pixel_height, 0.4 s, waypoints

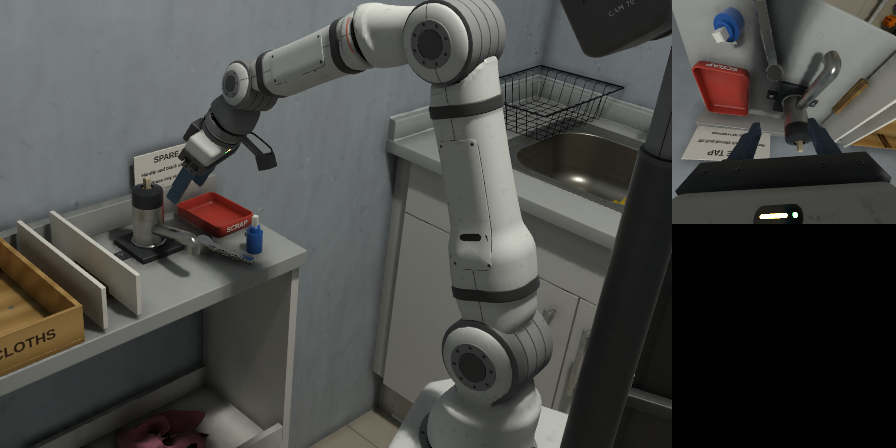R -199 601 1235, -46 87 19, -39 0 -92, 67. Camera 724, 4 47 88, 100 -7 0

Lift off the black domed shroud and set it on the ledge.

R149173138497521492501
